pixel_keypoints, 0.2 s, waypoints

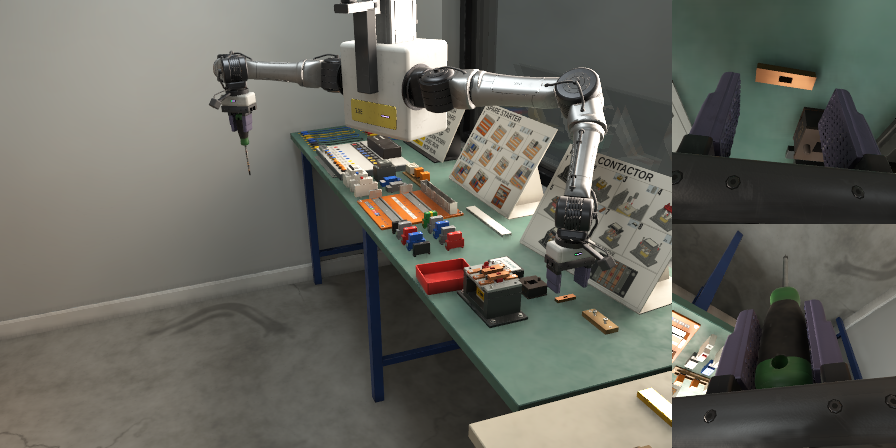R -292 -301 1846, 7 91 40, -92 -10 37, 31. L 535 135 1380, 7 91 41, -96 17 -22, 60. Base. Camera 763, -7 -91 -40

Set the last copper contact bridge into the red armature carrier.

R400296500409354503402353497 L732524504
